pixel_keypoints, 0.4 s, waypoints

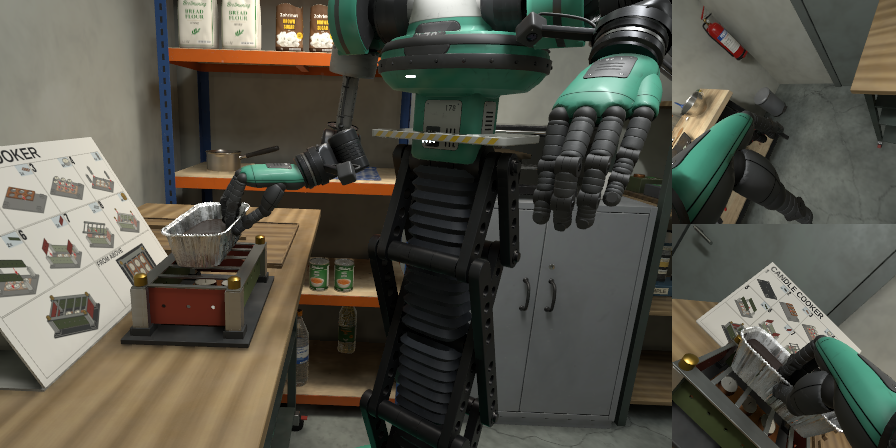R -162 4 740, -52 84 15, -82 -44 -36, 0, tips 16 43 123, 22 53 125, 5 49 125, -12 46 121, -28 49 110. L 216 -20 426, -2 97 24, 66 -16 73, 96, tips 15 12 123, 21 -106 124, 4 -106 125, -13 -107 122, -28 -104 102. Base. Camera 1191, 3 -97 -24

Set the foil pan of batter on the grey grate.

R436413499406513501391503498t499540475i497472483m501487492r501495497l500500500 L753264497747457499712480497 B500500500
